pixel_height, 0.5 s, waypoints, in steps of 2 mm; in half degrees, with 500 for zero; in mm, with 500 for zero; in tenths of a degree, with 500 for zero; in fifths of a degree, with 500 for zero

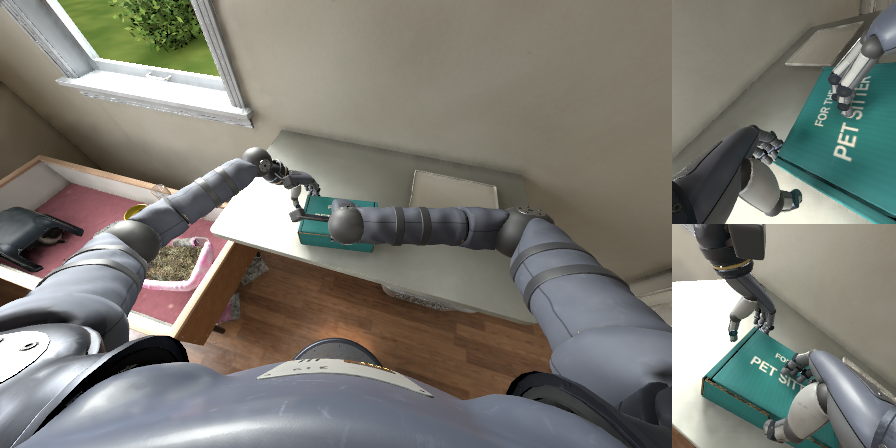R -1 542 355, -11 99 8, 13 -6 99, 70, tips 15 6 124, 21 88 125, 4 95 124, -12 90 122, -27 88 109. L -95 579 472, 9 98 -17, -72 -5 -69, 51, tips 15 -14 125, 21 -80 125, 4 -80 126, -12 -81 122, -28 -83 109. Base. Head 5 56. Camera 1482, 0 83 55, 100 0 0

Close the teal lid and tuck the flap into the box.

R334228465499500500495t500499500i500500500m500487501r500499500l499502499 L306201452500500500499t500500500i500501500m500500500r500500500 B500500500 E500500
